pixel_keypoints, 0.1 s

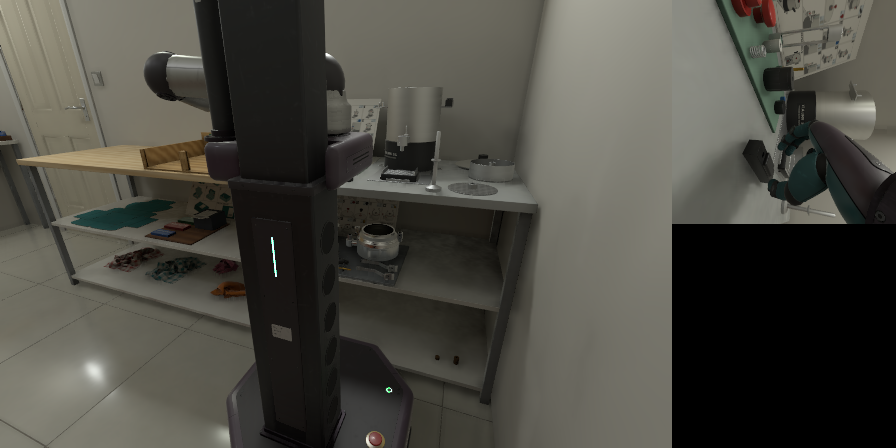R 2 -202 1091, 68 73 -4, 51 -43 74, 44, tips 15 17 125, 24 76 126, 7 76 125, -10 40 66, -22 39 60. Base. Camera 1044, -2 -93 -37

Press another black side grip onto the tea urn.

R476374499496415503503408496t500500500i500500500m500500500r500500500l500500500
